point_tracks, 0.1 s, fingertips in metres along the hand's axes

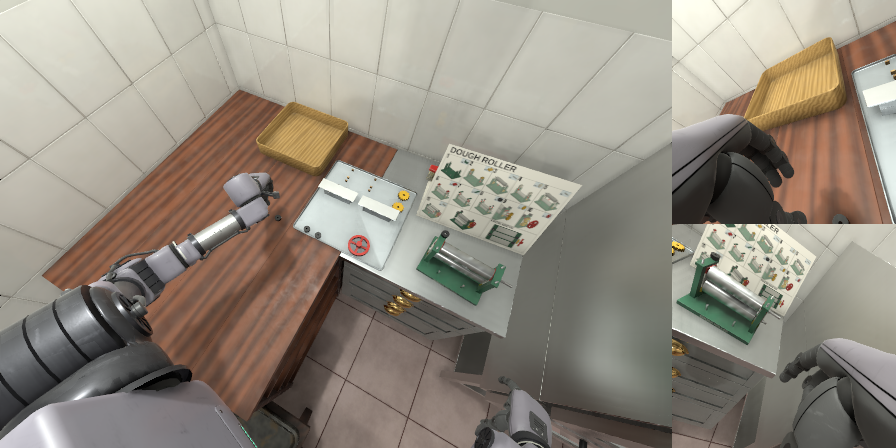R 369 411 600, 0 45 89, 69 -65 33, 62, tips 15 -6 124, 25 99 125, 5 44 74, -11 40 66, -27 37 59. L -236 -96 911, 0 46 89, 3 89 -46, 33, tips 15 -23 125, 23 -71 125, 5 -71 125, -11 -40 66, -27 -38 59. Base. Head 43 63. Camera 939, 0 -45 -89
0: (530.5, 412.0, 0.493)
1: (486.9, 418.1, 0.586)
2: (504.1, 386.7, 0.613)
3 thumb: (0.015, -0.006, 0.124)
4 index: (0.025, 0.099, 0.125)
5 middle: (0.005, 0.044, 0.074)
6 ring: (-0.011, 0.040, 0.066)
7 little: (-0.027, 0.037, 0.059)
10: (258.3, 174.1, 0.805)
11: (266.6, 202.0, 0.899)
12: (267.9, 189.3, 0.923)
13 thumb: (0.015, -0.023, 0.125)
14 index: (0.023, -0.071, 0.125)
15 middle: (0.005, -0.071, 0.125)
16 ring: (-0.011, -0.040, 0.066)
17 little: (-0.027, -0.038, 0.059)
base: (0.000, 0.000, 0.000)
head: (0.753, 1.099)

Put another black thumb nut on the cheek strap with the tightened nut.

0: (530.5, 412.1, 0.493)
1: (486.9, 418.2, 0.586)
2: (504.2, 386.7, 0.613)
4 index: (0.025, 0.098, 0.125)
7 little: (-0.027, 0.038, 0.059)
10: (260.4, 179.0, 0.827)
11: (268.4, 205.7, 0.921)
12: (269.6, 193.2, 0.945)
14 index: (0.022, -0.071, 0.126)
17 little: (-0.027, -0.038, 0.060)
